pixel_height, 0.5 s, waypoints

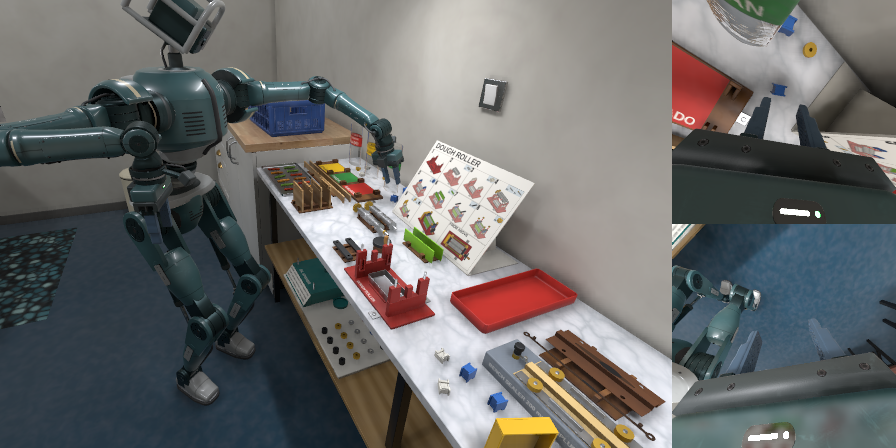R -379 418 714, 1 100 1, 12 1 -99, 66. L 241 504 1301, 32 95 5, 72 -21 -66, 37. Base. Camera 597, 2 48 88, 100 -4 0

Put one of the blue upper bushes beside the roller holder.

R161229178 L392196018500500500500 B500500500
